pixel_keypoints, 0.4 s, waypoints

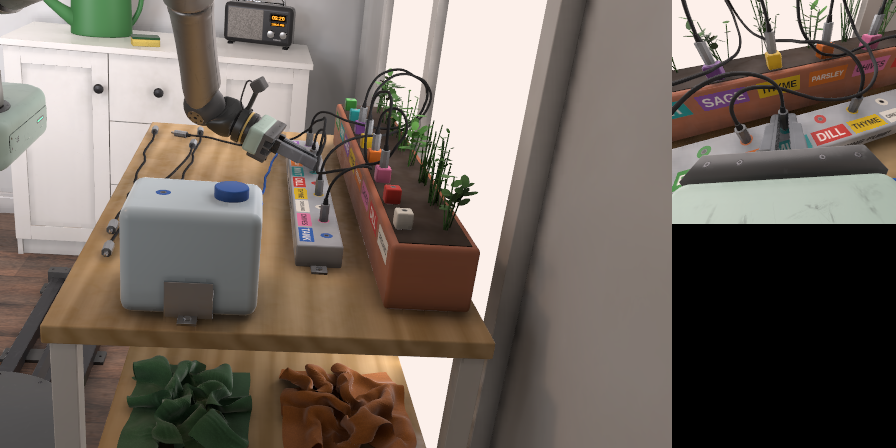R -48 -120 1385, 89 46 3, -15 36 -92, 12. Base. Camera 470, 10 -92 -37

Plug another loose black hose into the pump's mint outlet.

R415368503472411500470415508 B500499500
